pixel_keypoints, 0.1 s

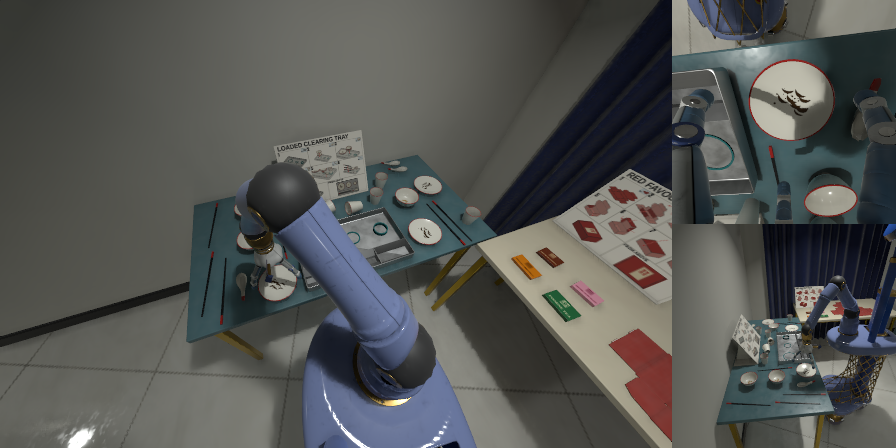R -211 162 790, 2 63 78, -96 -21 19, 142, tips 0 -87 144, 75 44 144, -75 43 144. Base. Camera 1599, 0 -63 -78

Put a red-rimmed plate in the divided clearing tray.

R432548530460582528419565526i500499500m500500500
